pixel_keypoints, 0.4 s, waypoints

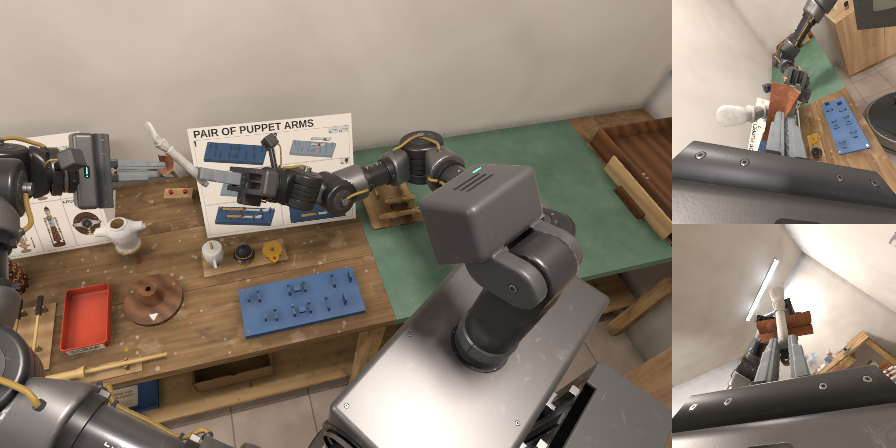R -232 -87 797, -78 -8 -62, -61 -13 78, 14. L -293 -89 750, 80 -9 60, -1 99 16, 2. Base. Camera 1047, 5 -60 -80

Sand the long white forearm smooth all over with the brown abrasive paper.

R427438500369424507365423494 L244409504326421504325396504 B500500500
